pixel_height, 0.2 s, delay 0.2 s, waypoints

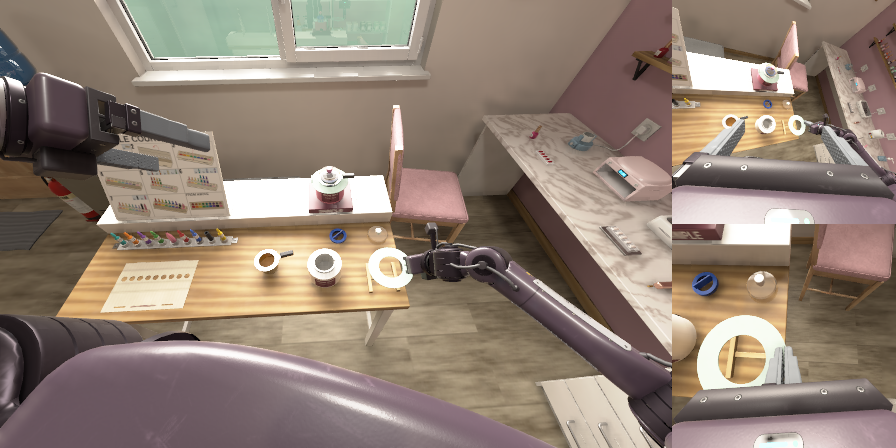R 237 656 352, -9 86 49, 98 0 18, 2. L -217 193 263, 47 69 55, 88 -44 -21, 110. Base. Camera 768, 0 80 60, 100 0 0

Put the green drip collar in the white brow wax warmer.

R416253133500467501498 L170152576500500500500
